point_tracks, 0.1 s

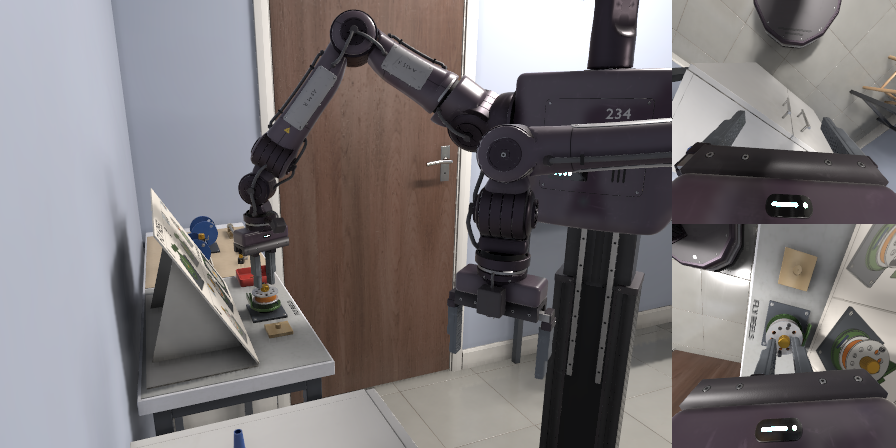R -158 123 1111, 3 96 27, -78 19 -60, 21. L 225 184 709, 3 96 27, 81 14 -57, 110. Base. Camera 486, -2 -96 -27
0: (259.7, 226.6, 1.079)
1: (271.4, 276.8, 1.123)
2: (255.0, 281.5, 1.098)
10: (500.3, 273.9, 0.677)
11: (543.5, 368.1, 0.672)
12: (451.6, 341.5, 0.746)
base: (0.000, 0.000, 0.000)

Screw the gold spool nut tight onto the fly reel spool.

0: (259.9, 227.1, 1.079)
1: (268.8, 276.4, 1.128)
2: (258.2, 282.9, 1.093)
10: (500.4, 274.4, 0.677)
11: (543.5, 368.5, 0.671)
12: (451.6, 341.9, 0.746)
